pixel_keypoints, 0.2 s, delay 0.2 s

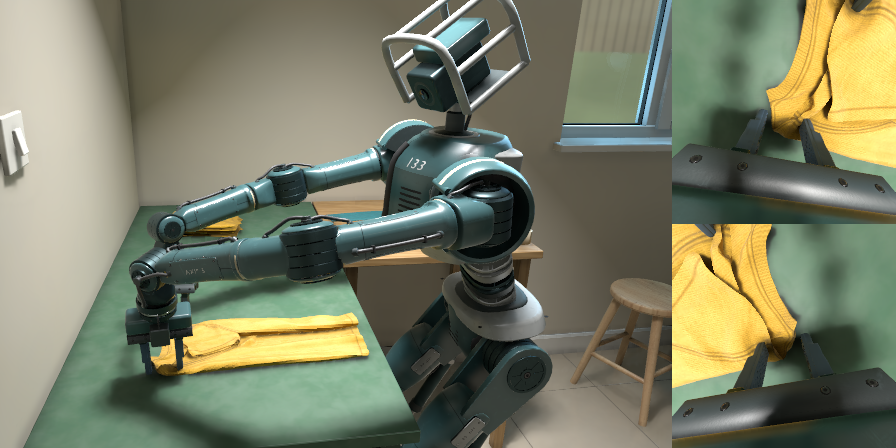R -348 213 1191, 1 99 17, -100 2 -4, 44. L -322 262 1049, -5 89 46, 96 -9 28, 44. Base. Camera 616, 3 -94 -33

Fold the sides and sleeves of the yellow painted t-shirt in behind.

R333568501350649501322650501 L323630501344704500312711501 B500500500
